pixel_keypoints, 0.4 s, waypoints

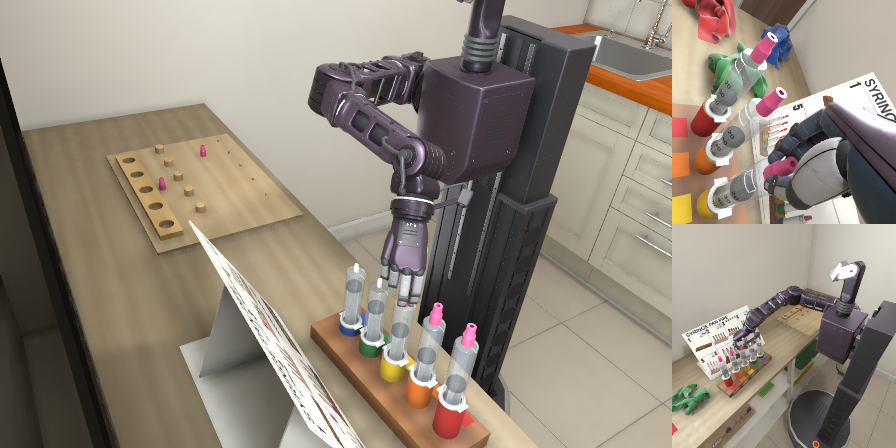R 108 107 844, -7 83 55, -16 53 -83, 8, tips 13 29 104, 20 49 105, 5 51 105, -9 36 47, -18 35 43. Base. Camera 765, 6 -82 -56

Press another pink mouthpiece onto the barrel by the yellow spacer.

R582506499571592504569615496t500495500i500505500m500504500r500500500l500500500 B500499500
